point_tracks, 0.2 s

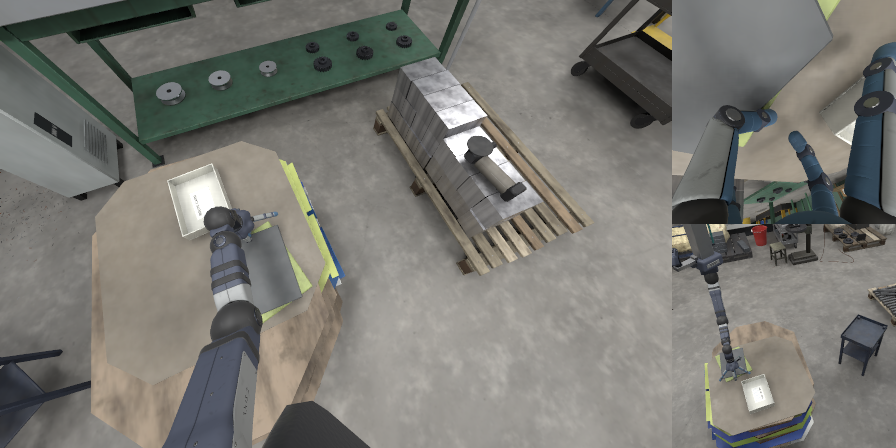R -330 6 821, -13 6 99, -37 -93 1, 25, tips 0 -22 145, 110 0 133, 0 19 145, -114 0 130. Base. Camera 1285, 0 -36 -93
0: (234.9, 222.6, 0.702)
1: (247.4, 230.4, 0.821)
2: (242.8, 219.0, 0.821)
3: (0.000, -0.022, 0.145)
4: (0.110, 0.000, 0.133)
5: (0.000, 0.019, 0.145)
6: (-0.114, 0.000, 0.130)
base: (0.000, 0.000, 0.000)

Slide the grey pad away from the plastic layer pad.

0: (236.0, 225.9, 0.698)
1: (248.5, 233.8, 0.817)
2: (243.5, 221.2, 0.817)
3: (0.000, -0.024, 0.147)
4: (0.113, 0.000, 0.131)
5: (0.000, 0.023, 0.147)
6: (-0.115, 0.000, 0.129)
